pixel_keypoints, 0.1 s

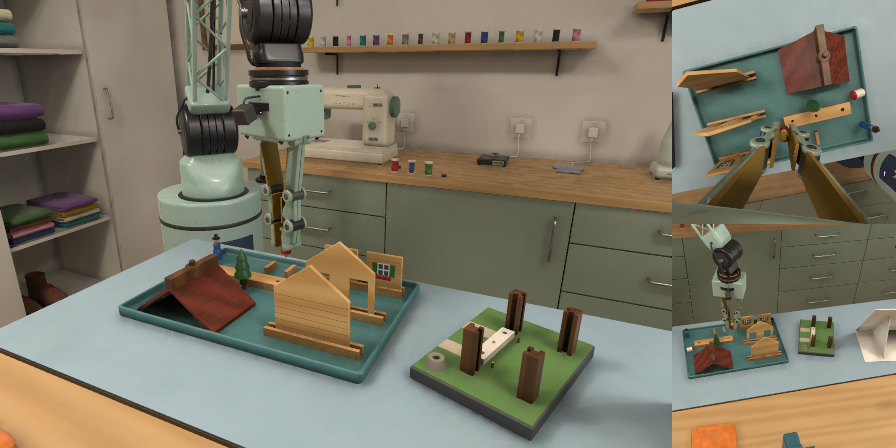R -84 17 783, 1 95 32, -69 -22 69, 16. Base. Camera 382, 0 -95 -32

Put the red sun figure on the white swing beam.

R466378457475492463463485458 B500500500
